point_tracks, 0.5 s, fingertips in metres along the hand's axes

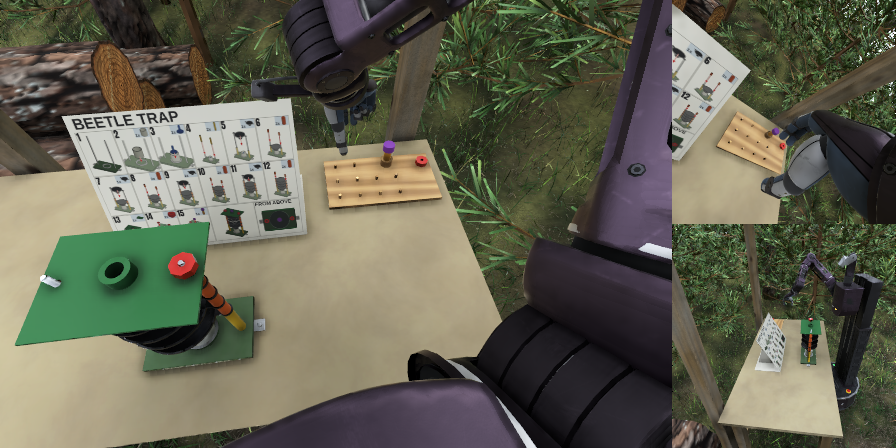R 16 -142 476, 13 56 82, 16 -82 54, 54, tips 12 6 104, 20 73 105, 5 72 105, -9 34 55, -18 33 50. Base. Camera 631, 0 -55 -84
0: (334.8, 53.0, 0.378)
1: (341.6, 148.2, 0.456)
2: (348.2, 116.3, 0.497)
3 thumb: (0.012, 0.006, 0.104)
4 index: (0.020, 0.073, 0.105)
5 middle: (0.005, 0.072, 0.105)
6 ring: (-0.009, 0.034, 0.055)
7 little: (-0.018, 0.033, 0.050)
base: (0.000, 0.000, 0.000)

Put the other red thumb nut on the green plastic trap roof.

0: (380.1, 81.5, 0.504)
1: (386.7, 150.9, 0.582)
2: (384.0, 124.6, 0.622)
3 thumb: (0.012, 0.005, 0.104)
7 little: (-0.017, 0.033, 0.050)
